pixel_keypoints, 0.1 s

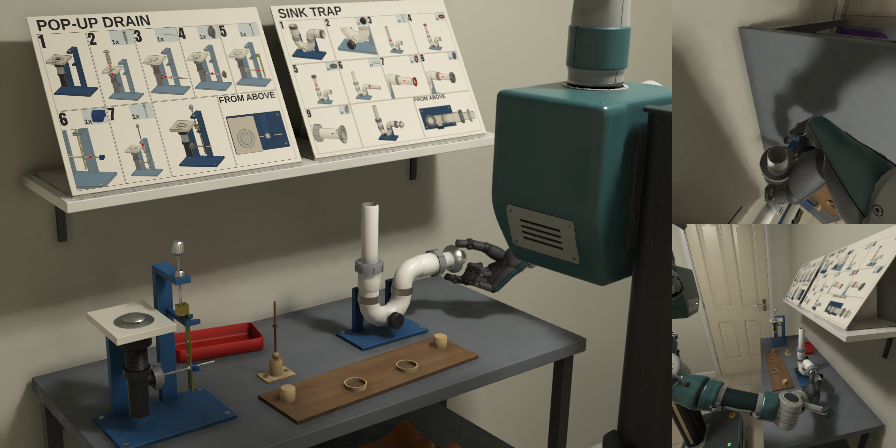R 246 76 1943, -98 -18 -8, -20 83 53, 46, tips 15 5 124, 15 88 125, 7 44 71, -10 41 61, -22 40 56. Base. Camera 757, 0 -96 -29

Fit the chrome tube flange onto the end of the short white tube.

R677573497625536496616579498t500500500i500500500m500500503r500499505l500500502 B500500500
